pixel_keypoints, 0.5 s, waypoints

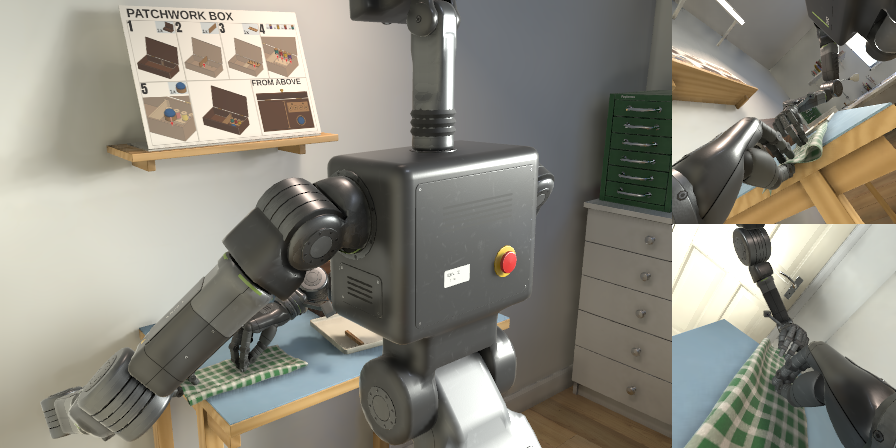R -190 286 1223, -37 93 -4, -72 -31 -62, 0, tips 16 45 123, 25 50 125, 7 50 125, -10 43 56, -22 42 51. L -287 310 1163, 64 39 66, -41 90 -13, 4, tips 16 -36 124, 24 -55 126, 6 -56 125, -10 -40 66, -22 -39 60. Base. Camera 604, -2 -97 -26

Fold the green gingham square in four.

R429626500412709501402705498t501514494i497491496m498492496r500499500l500500500 L301710500351740500354727499t499493500i500508499m500508500r500500500l501500501 B500500500
